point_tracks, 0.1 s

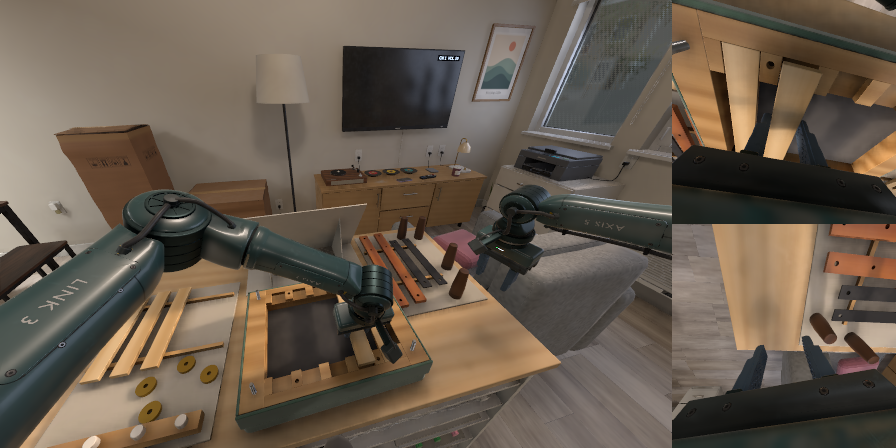R 382 130 545, 12 80 58, -49 -46 74, 50. L 47 245 520, -7 67 74, -97 12 -21, 35. Base. Camera 583, 0 -86 -52
0: (508.0, 238.7, 0.475)
1: (507.0, 285.9, 0.520)
2: (478.0, 267.6, 0.571)
10: (363.6, 308.3, 0.431)
11: (343.8, 331.1, 0.514)
12: (366.3, 325.9, 0.525)
base: (0.000, 0.000, 0.000)

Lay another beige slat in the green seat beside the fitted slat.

0: (507.9, 238.8, 0.475)
1: (507.0, 285.9, 0.520)
2: (477.9, 267.6, 0.571)
10: (363.6, 309.0, 0.432)
11: (351.0, 330.0, 0.519)
12: (359.3, 328.1, 0.523)
